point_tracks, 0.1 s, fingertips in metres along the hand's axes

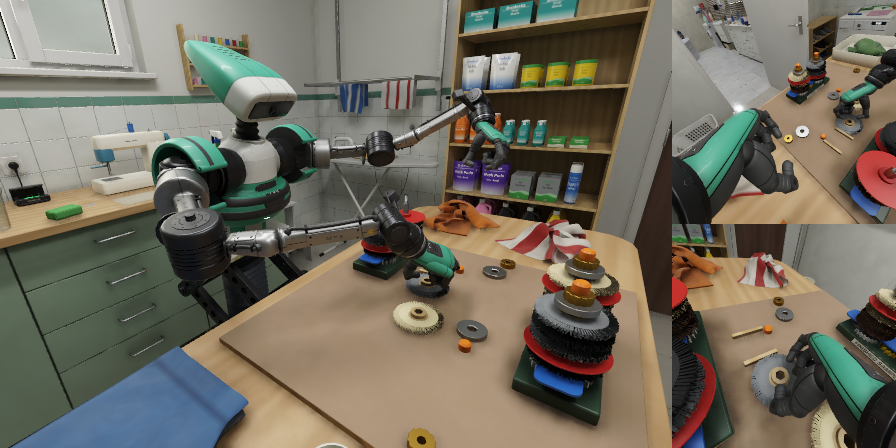R 205 121 735, 2 71 71, 100 -4 1, 23, tips 17 21 107, 17 74 107, 6 44 74, -10 40 66, -22 39 59. L 375 -141 865, -34 93 13, -46 -29 84, 24, tips 16 -20 107, 16 -74 108, 6 -43 74, -10 -40 66, -21 -39 60. Base. Camera 413, -3 -94 -35
0: (437.6, 241.4, 0.650)
1: (417.2, 277.6, 0.734)
2: (436.5, 276.8, 0.735)
3 thumb: (0.017, 0.021, 0.107)
4 index: (0.017, 0.074, 0.107)
5 middle: (0.006, 0.044, 0.074)
6 ring: (-0.010, 0.040, 0.066)
7 little: (-0.022, 0.039, 0.059)
10: (495.9, 125.3, 0.850)
11: (470.8, 168.3, 0.884)
12: (484.4, 170.7, 0.847)
13 thumb: (0.016, -0.020, 0.107)
14 index: (0.016, -0.074, 0.108)
15 middle: (0.006, -0.043, 0.074)
16 ring: (-0.010, -0.040, 0.066)
17 little: (-0.021, -0.039, 0.060)
base: (0.000, 0.000, 0.000)

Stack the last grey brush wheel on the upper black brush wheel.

0: (436.2, 246.3, 0.658)
1: (416.5, 281.5, 0.743)
2: (435.1, 280.7, 0.743)
3 thumb: (0.017, 0.022, 0.106)
4 index: (0.017, 0.073, 0.107)
5 middle: (0.007, 0.044, 0.074)
6 ring: (-0.010, 0.040, 0.065)
7 little: (-0.021, 0.039, 0.059)
10: (495.9, 125.3, 0.850)
11: (470.8, 168.3, 0.884)
12: (484.5, 170.8, 0.847)
13 thumb: (0.017, -0.020, 0.107)
